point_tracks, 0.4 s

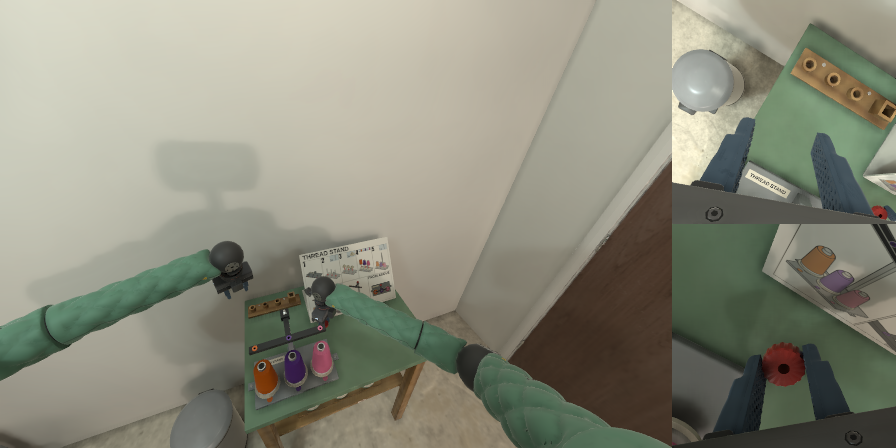R -47 407 919, 0 84 54, 45 -48 75, 31. L -344 234 781, -17 68 71, 80 -32 51, 47. Camera 886, 0 -84 -54
0: (322.9, 303.5, 0.854)
1: (320.5, 327.5, 0.900)
2: (326.6, 317.3, 0.938)
10: (230.9, 271.9, 0.696)
11: (245.8, 285.7, 0.798)
12: (226.2, 294.8, 0.764)

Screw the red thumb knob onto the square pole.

0: (317.6, 293.7, 0.779)
1: (317.2, 320.3, 0.826)
2: (320.2, 309.9, 0.863)
10: (230.8, 272.0, 0.696)
11: (245.8, 285.7, 0.798)
12: (226.1, 294.8, 0.764)
